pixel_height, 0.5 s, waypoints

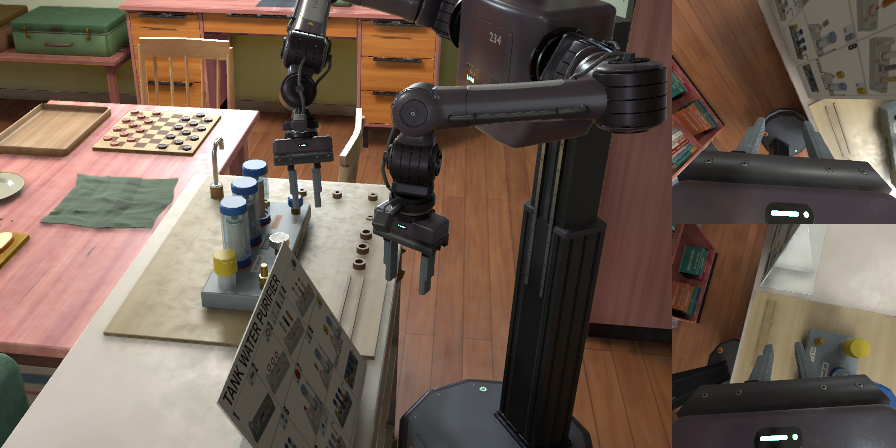R -58 698 1342, 8 90 -44, -99 2 -15, 30. L 111 695 1071, -1 100 0, -78 -1 63, 54. Base. Camera 922, 0 49 87, 100 0 0

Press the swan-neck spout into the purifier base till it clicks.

R267166223518511498500 L407278226 B500500500
